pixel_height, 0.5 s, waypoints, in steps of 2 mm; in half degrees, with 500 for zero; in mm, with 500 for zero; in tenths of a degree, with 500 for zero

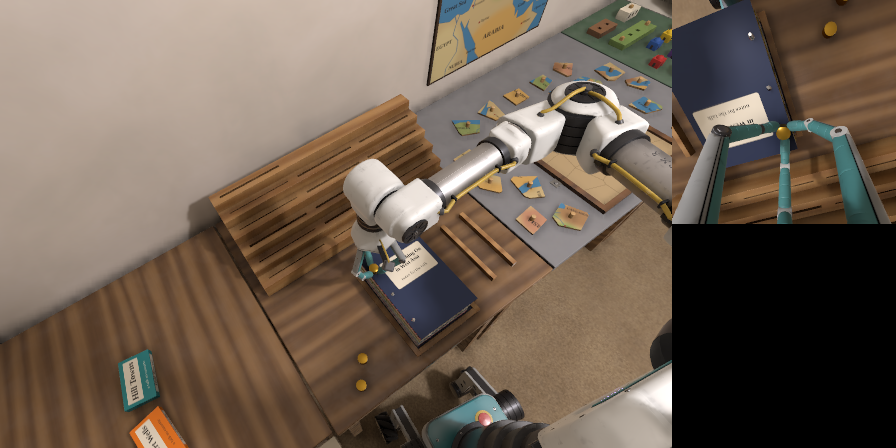R 19 767 368, 0 100 0, -97 0 24, 16, tips 0 -14 199, 11 5 199, -13 9 199. Base. Camera 1607, -7 84 54, 100 9 0

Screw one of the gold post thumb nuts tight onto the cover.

R373267419500655500485t501514496i476493490m518483492 B500500500
